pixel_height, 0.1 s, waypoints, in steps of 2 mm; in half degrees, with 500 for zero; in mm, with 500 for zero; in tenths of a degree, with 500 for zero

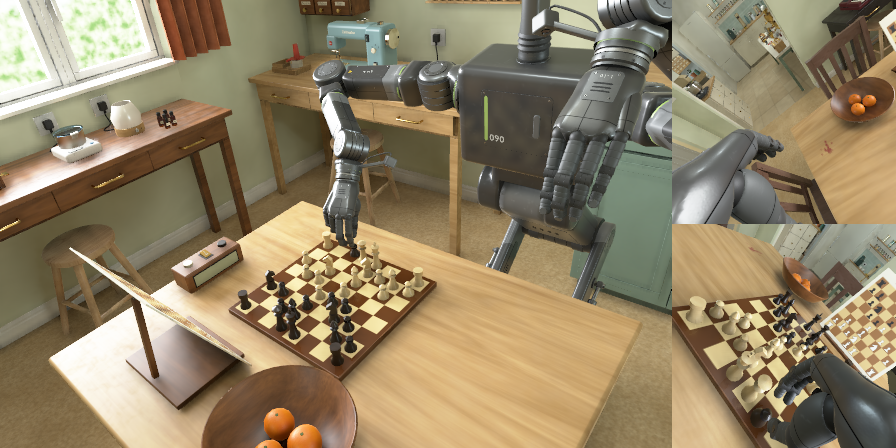R -43 676 1016, -1 100 -1, -36 -1 -93, 23, tips 15 28 125, 23 66 126, 6 66 126, -10 40 66, -21 40 59. L 254 316 542, 0 100 0, 67 0 75, 96, tips 15 12 123, 21 -106 124, 4 -106 125, -13 -107 122, -28 -104 102. Base. Camera 1496, -6 53 85, 99 12 0

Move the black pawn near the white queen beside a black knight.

R352236408500501499501t500499500i500500500m500501500r500500500l500499501 L570184590500500500500 B500500500
